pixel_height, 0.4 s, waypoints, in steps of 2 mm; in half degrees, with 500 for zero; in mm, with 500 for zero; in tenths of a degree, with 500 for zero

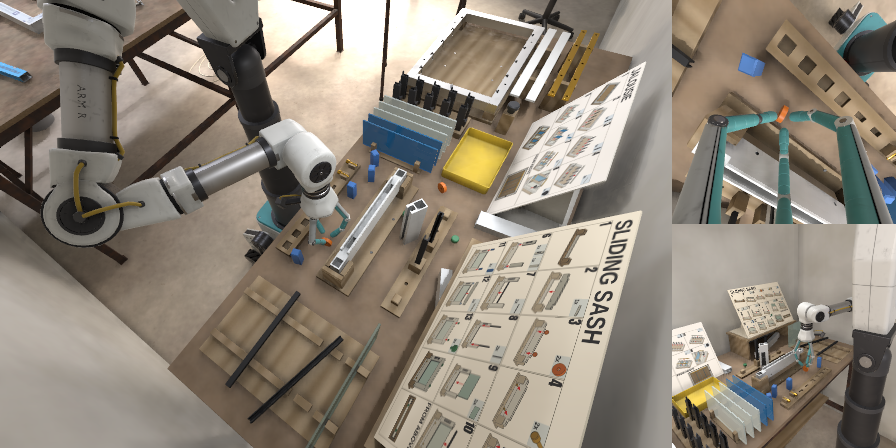R -78 743 403, 0 100 0, 40 0 92, 21, tips 0 -19 198, 14 8 198, -14 8 198. Base. Camera 1590, -6 86 51, 100 7 0

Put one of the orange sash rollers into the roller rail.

R326238414501500500504t500498501i503502502m497502502 B500500500
